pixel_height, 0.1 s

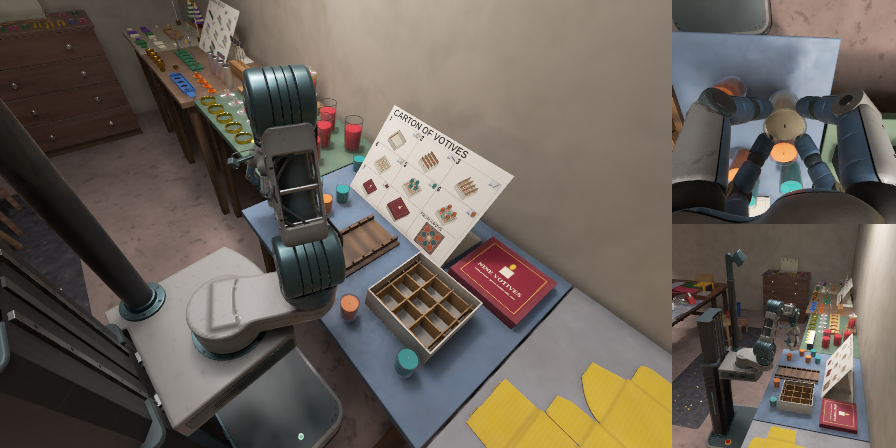R -164 589 681, -1 100 0, 11 0 99, 40, tips 0 -29 157, 30 0 158, 0 30 157, -29 0 158. Base. Camera 694, 3 73 68, 100 -4 0

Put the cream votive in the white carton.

R273181140500500500485t500511495i481500491m500481492r519500492 B500500500
